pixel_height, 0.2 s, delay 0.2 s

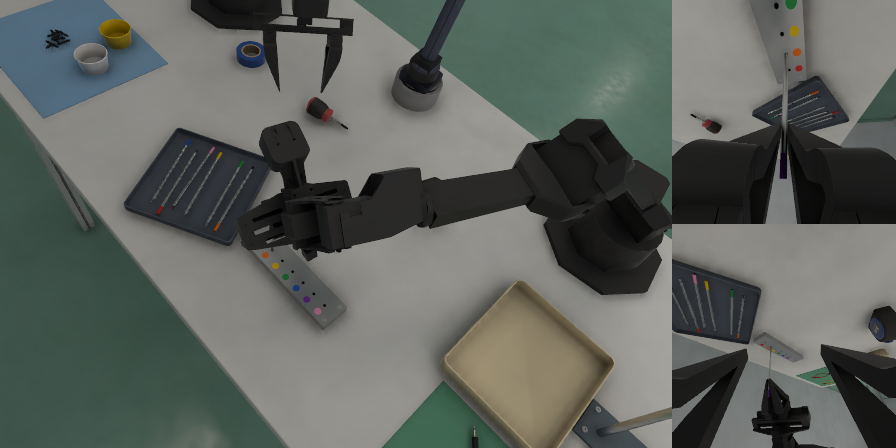R 18 544 603, 5 82 -58, 100 1 10, 66. L -9 583 385, -33 76 56, -87 -2 -48, 4. Camera 713, 11 84 53, 99 -14 0

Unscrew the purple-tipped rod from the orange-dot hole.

R300084169 L273209131500440497496
